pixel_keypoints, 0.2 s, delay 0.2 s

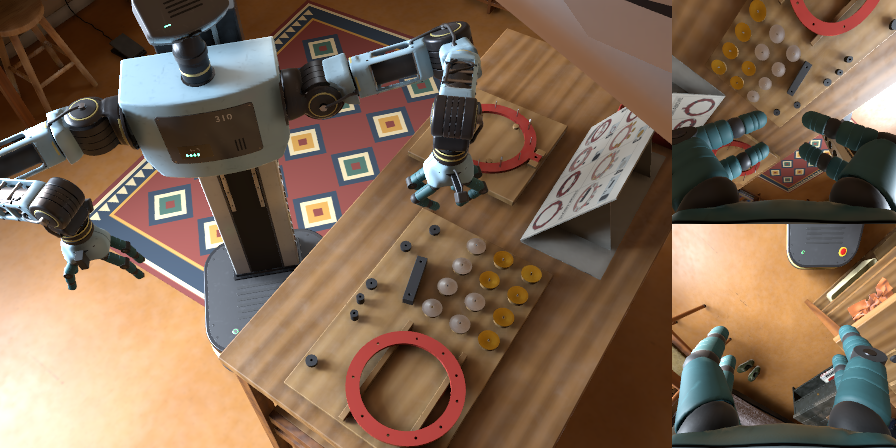R -454 93 1248, 7 58 81, 99 -16 3, 112, tips 19 -66 131, 19 66 131, -19 66 131, -19 -66 131. L 204 -42 1185, 7 58 81, -99 16 -3, 30, tips 19 23 109, 19 -23 109, -19 -23 109, -19 23 109. Base. Camera 1248, -7 -58 -81

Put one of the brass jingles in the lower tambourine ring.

R246518500t500500500r500500500 L631405509610472505636467507t500500500i500500500m500500500r500500501 B500500500
